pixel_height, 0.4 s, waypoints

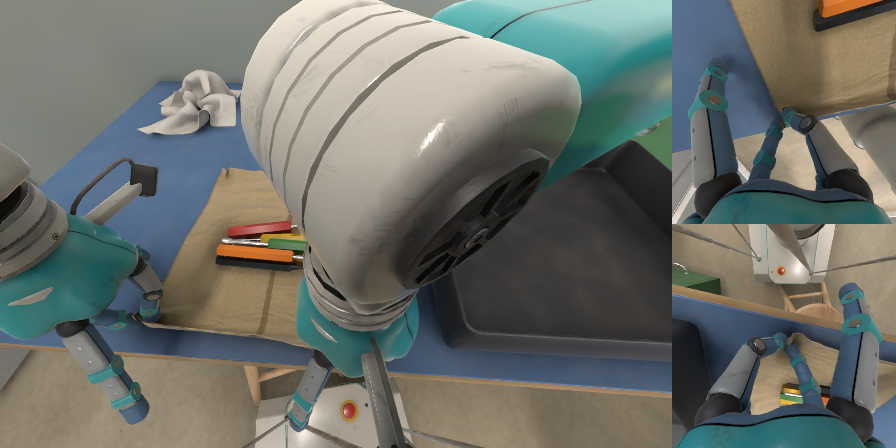R 14 262 66, 0 100 0, -82 0 58, 0, tips 0 -5 124, 75 0 122, 0 9 124, -75 0 122. L -194 254 85, 0 100 -1, 91 0 42, 0, tips 0 6 126, 76 0 122, 0 -7 128, -84 0 118. Base. Head -9 52. Camera 277, 0 79 62, 100 0 0

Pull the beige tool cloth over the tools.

R350338016500500500525t500484499i518500489m500511498r482500489 L139314023t500480487i500500500m500529482r500500500 B500500500
